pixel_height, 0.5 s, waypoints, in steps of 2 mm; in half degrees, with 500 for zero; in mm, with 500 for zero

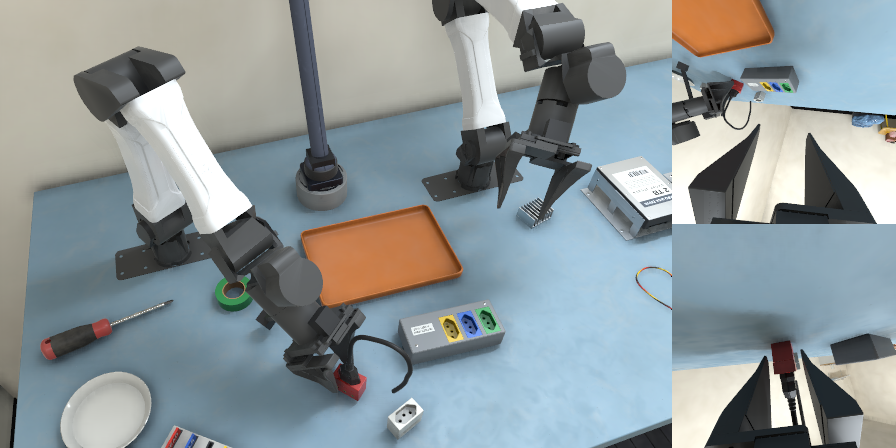R -6 731 368, 65 65 -39, 52 0 85, 42. L 270 588 566, -29 63 -72, 95 12 -27, 59. Camera 1554, -1 74 67, 100 1 0

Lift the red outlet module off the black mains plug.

R339374412499500500472 L508202489504515505491
